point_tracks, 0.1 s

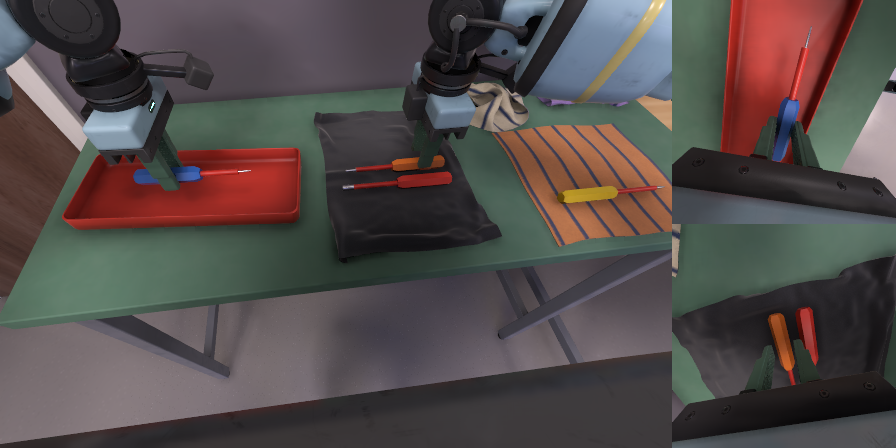R 141 -118 489, 0 54 84, 13 84 -53, 28. L -232 -71 423, -1 56 83, 8 82 -56, 22. Base. Head -7 56. Camera 381, 0 -56 -83
0: (443.2, 82.5, 0.388)
1: (417.1, 140.9, 0.502)
2: (425.4, 161.7, 0.476)
10: (121.6, 95.1, 0.324)
11: (167.4, 184.0, 0.411)
12: (174.1, 162.5, 0.435)
base: (0.000, 0.000, 0.000)
head: (-0.121, 0.979)

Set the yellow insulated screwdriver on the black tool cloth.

0: (464.4, 78.0, 0.378)
1: (432.6, 138.0, 0.493)
2: (442.4, 160.5, 0.465)
10: (122.6, 95.1, 0.324)
11: (169.2, 180.5, 0.415)
12: (173.8, 165.7, 0.431)
